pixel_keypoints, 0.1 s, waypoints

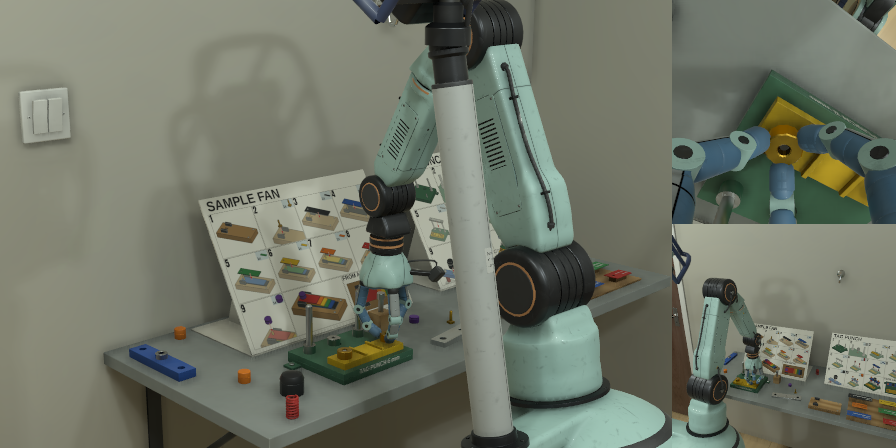R 88 191 1792, 0 97 26, -71 18 -68, 20, tips 0 -19 146, 17 9 146, -14 6 144. Base. Camera 685, 0 -97 -25

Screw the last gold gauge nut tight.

R548563499553657495541661504t500512494i483491491m512495494 B500500500
